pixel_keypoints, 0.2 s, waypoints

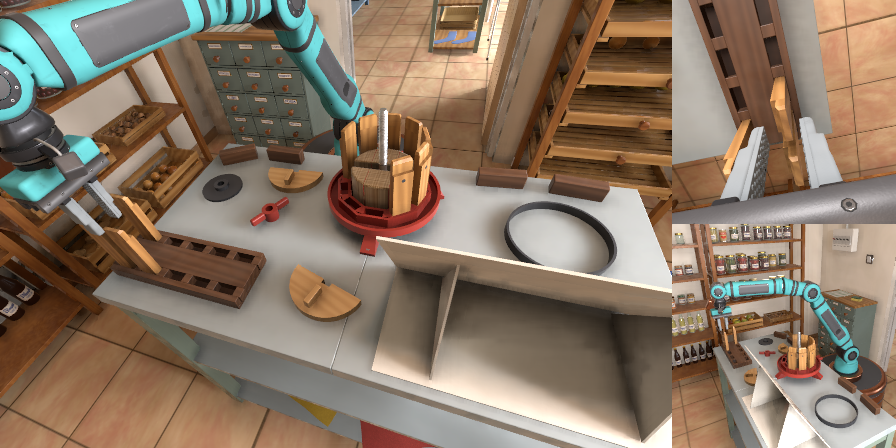R -374 -8 517, 10 67 74, -31 73 -61, 28. Camera 508, -10 -67 -74

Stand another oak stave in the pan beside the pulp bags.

R219415525284486520262519521
